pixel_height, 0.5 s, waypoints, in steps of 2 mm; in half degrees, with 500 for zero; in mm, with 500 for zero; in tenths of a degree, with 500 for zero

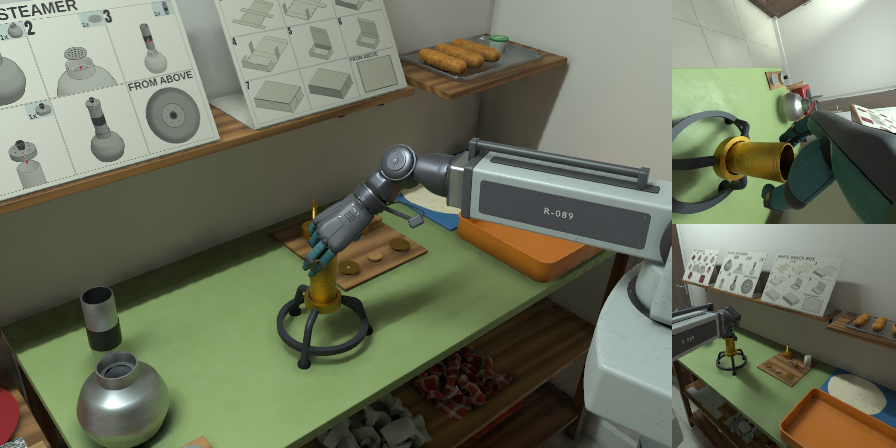R -4 721 1055, -41 85 33, -60 2 -80, 62, tips 15 8 122, 24 86 123, 7 85 123, -8 29 72, -17 31 65. Base. Camera 1709, 1 52 85, 100 -3 0

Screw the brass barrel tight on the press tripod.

R322258494495453477499t500500500i499499500m500501500r499502505l500501506 B500501500
